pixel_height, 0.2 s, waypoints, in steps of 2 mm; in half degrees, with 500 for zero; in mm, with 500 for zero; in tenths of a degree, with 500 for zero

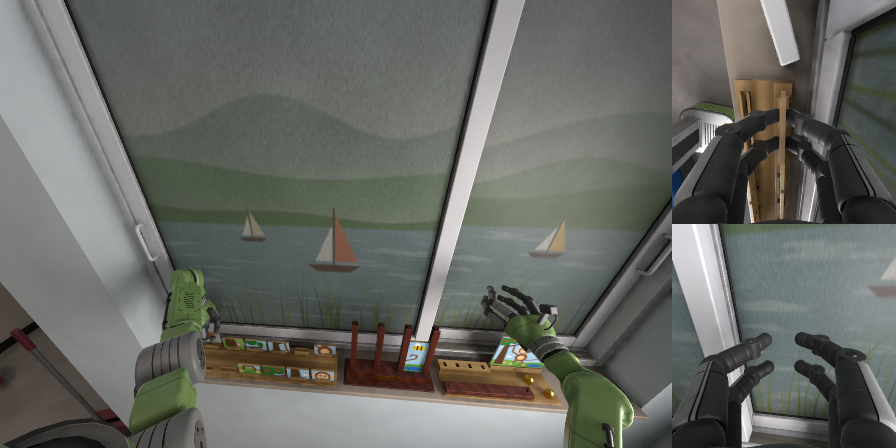R 452 461 471, -5 0 100, 100 0 5, 25, tips 19 -21 146, 18 20 146, -18 20 146, -18 -20 147. L -456 719 540, 0 100 3, 8 -3 100, 0, tips 18 6 146, 18 -9 146, -18 -9 146, -18 7 146. Base. Camera 1724, 0 45 89, 100 0 0

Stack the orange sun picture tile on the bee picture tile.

R496294631500501500499t500500500i500500500m500500500r500500500 L208326523500500500500t500479488i500531481m500531482r500470481 B500500500
